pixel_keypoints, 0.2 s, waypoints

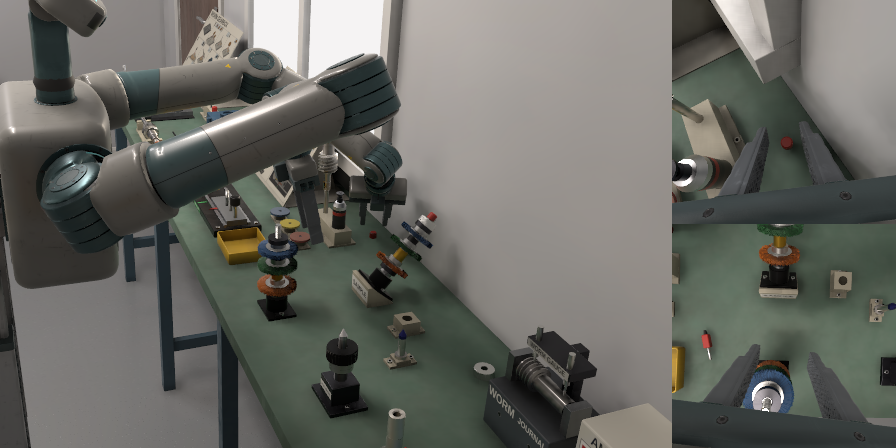R -48 10 1603, 17 86 47, 27 42 -87, 64. L 92 -11 1984, -2 47 88, 100 5 0, 42. Base. Camera 1730, 5 -90 -43

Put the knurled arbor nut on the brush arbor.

R498434491500504490514529493 L540455500 B500500500
